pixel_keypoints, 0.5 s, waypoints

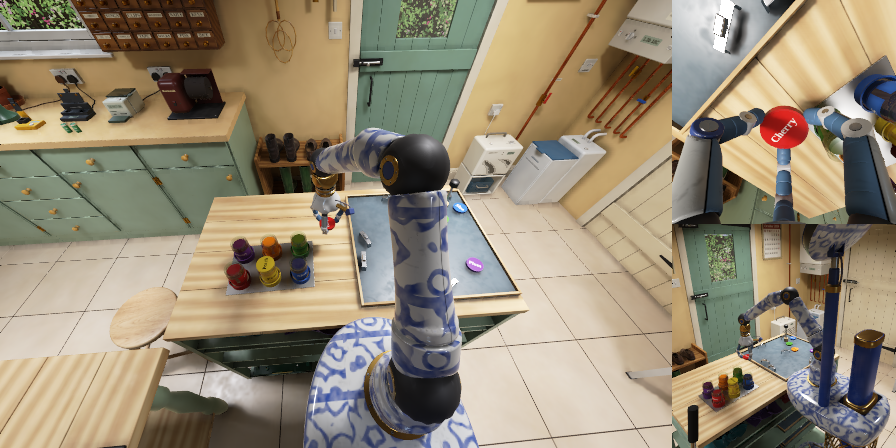R -30 -5 817, 1 63 78, -92 31 -24, 50, tips 0 -33 146, 29 17 146, -29 17 146. Base. Head -4 50. Camera 742, 0 -64 -76

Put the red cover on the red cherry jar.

R449475419464508428447517428t500510497i487491495m513493496 B500500500
